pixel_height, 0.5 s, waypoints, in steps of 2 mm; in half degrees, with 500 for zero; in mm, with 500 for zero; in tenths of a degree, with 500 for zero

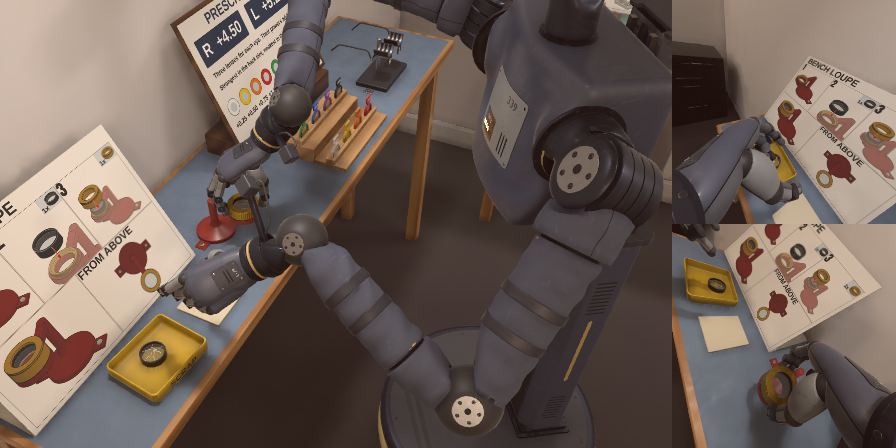R -178 802 901, 0 100 0, -98 0 -20, 54, tips 15 11 125, 24 81 126, 7 80 126, -10 40 66, -21 39 59. L -236 740 662, -56 64 53, 69 0 73, 40, tips 15 -9 124, 15 -85 125, 6 -43 74, -10 -40 66, -21 -39 59. Base. Camera 1702, 0 69 73, 100 0 0

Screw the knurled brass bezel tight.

R242203450500572500483t503525496i499486498m500487496r500500494l501500496 L184275481500500500499t500500500i500500500m500500500r500500500l500500500 B500500500
